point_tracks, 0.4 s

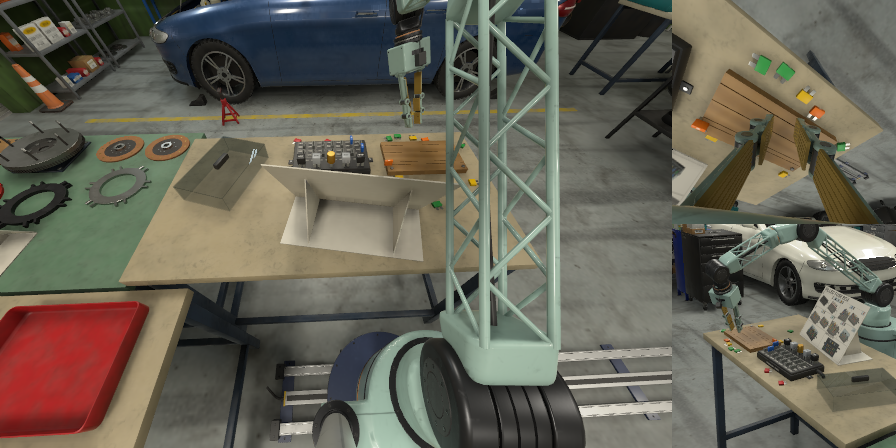R 301 -410 875, 26 80 54, 84 -46 28, 35. Camera 583, 0 -58 -82
0: (409.8, 83.0, 0.810)
1: (406.8, 120.3, 0.867)
2: (417.4, 115.7, 0.883)

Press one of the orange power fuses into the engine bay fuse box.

0: (427.7, 89.5, 0.845)
1: (418.3, 124.7, 0.908)
2: (430.5, 122.3, 0.916)
